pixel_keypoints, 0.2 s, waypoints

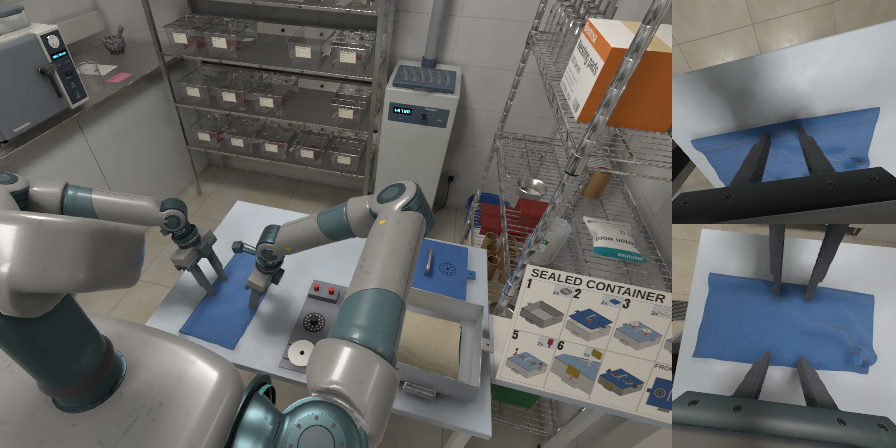R -223 209 1088, -29 63 72, 34 -63 70, 50. L -351 178 1120, 26 78 57, 34 -63 70, 50. Base. Camera 912, 2 -74 -68

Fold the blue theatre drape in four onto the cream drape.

R429574503416622503428594503 L363545502 B500500500
